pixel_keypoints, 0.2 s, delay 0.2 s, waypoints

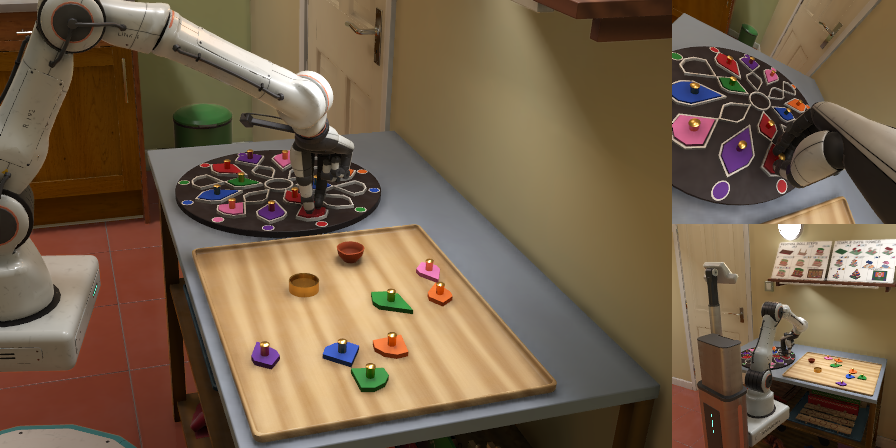R -51 -47 1807, -2 90 44, 23 -42 88, 4, tips 21 53 176, 33 79 178, 9 77 178, -14 61 80, -31 60 72. Base. Camera 789, 2 -90 -43

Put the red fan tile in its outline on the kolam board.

R475383501474469503476464500t500506498i499497498m500497498r500500500l500500500
